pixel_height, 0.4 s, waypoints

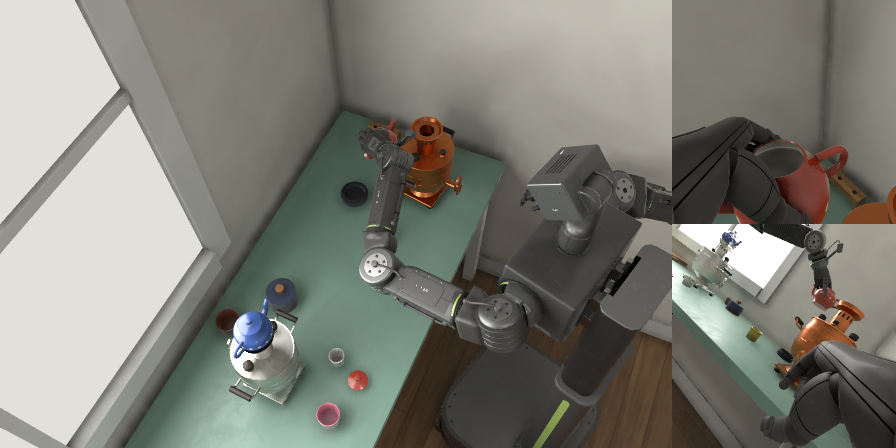R 428 1681 1103, -55 83 -7, -84 -54 9, 19, tips 13 17 104, 13 62 105, 5 36 63, -9 34 55, -18 33 50. L 0 1432 1186, 24 76 60, 82 17 -55, 81, tips 12 10 103, 18 -86 105, 3 -88 105, -11 -87 102, -24 -83 89. Base. Camera 1748, -8 84 54, 100 9 0

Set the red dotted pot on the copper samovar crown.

R528205067500500500501t500500500i500500500m500500500l500500500 L412114365500503500488t499481502i498513502m501513501r502509502l500500500 B500500500
